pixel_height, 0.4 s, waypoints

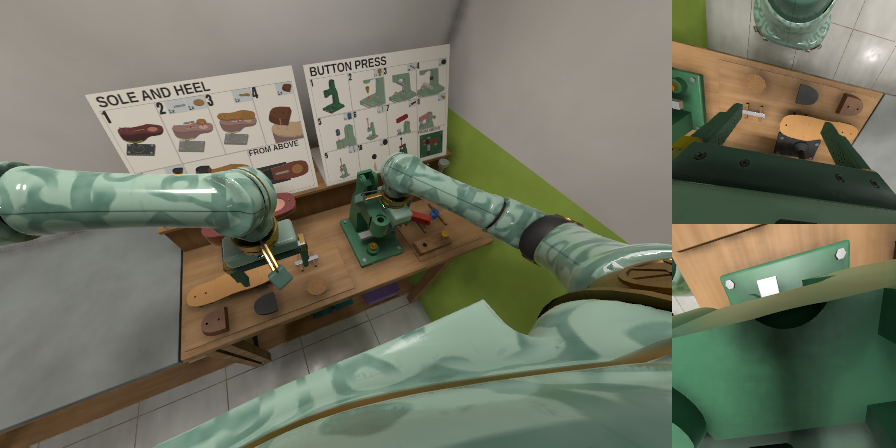R 143 533 372, 1 100 0, -35 0 94, 19. L -121 419 189, 0 100 0, -94 0 -35, 110. Base. Camera 601, 0 81 59, 100 0 0

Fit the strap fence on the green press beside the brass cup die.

R384229058500499501490 L274269182499500500500 B500500500
